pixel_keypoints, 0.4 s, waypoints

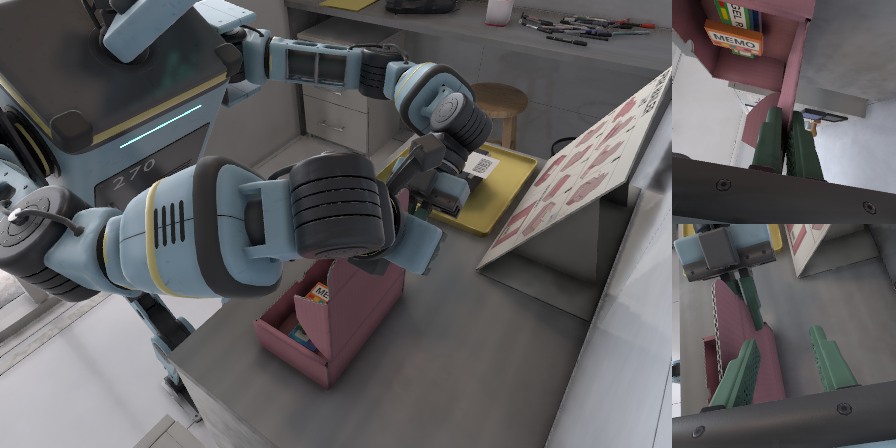R 89 21 534, 43 16 89, 79 41 -45, 45. L 93 30 661, -47 88 -7, 80 39 -46, 7. Base. Camera 1372, -4 -74 -67

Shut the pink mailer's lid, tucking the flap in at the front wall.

R527487489540495492587530494 L597424500570535498552522501 B500500500
